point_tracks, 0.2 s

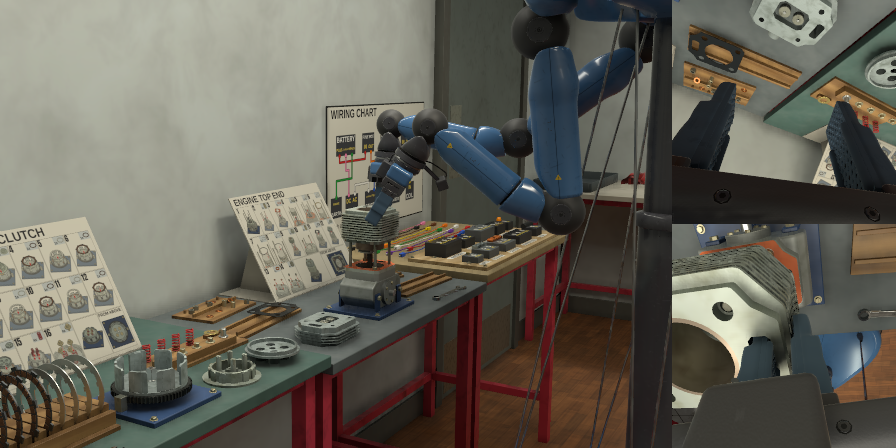R 119 -32 2185, -10 99 7, 51 -1 86, 15. L 86 -20 1845, -50 82 27, -18 21 -96, 68. Base. Camera 1349, 0 -99 -17
0: (386.2, 163.7, 2.176)
1: (378.3, 210.5, 2.169)
2: (384.6, 210.5, 2.200)
10: (403.5, 167.0, 1.812)
11: (371.7, 217.8, 1.803)
12: (377.4, 209.7, 1.887)
base: (0.000, 0.000, 0.000)

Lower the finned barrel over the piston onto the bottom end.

0: (387.0, 161.7, 2.176)
1: (379.0, 208.3, 2.171)
2: (384.0, 208.5, 2.195)
10: (403.9, 166.7, 1.812)
11: (372.1, 217.5, 1.803)
12: (377.8, 209.4, 1.887)
